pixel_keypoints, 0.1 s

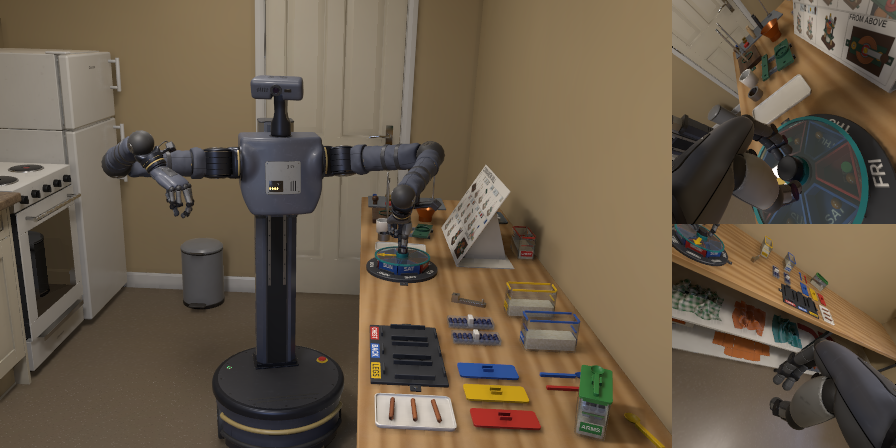R -442 -34 1802, 3 96 29, 89 10 -44, 15, tips 15 32 124, 23 62 126, 7 62 125, -10 40 66, -22 39 59. L 217 74 2041, -3 95 30, -6 30 -95, 34, tips 15 -22 124, 23 -72 125, 6 -71 125, -10 -40 65, -21 -39 59. Base. Camera 744, 3 -96 -29

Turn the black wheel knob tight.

R341419500339480501351482499i500500500m500500500r500500500l500500500 L566476500564533500562525500t500500500i500500500m500500500r500500501l500500501 B500500500
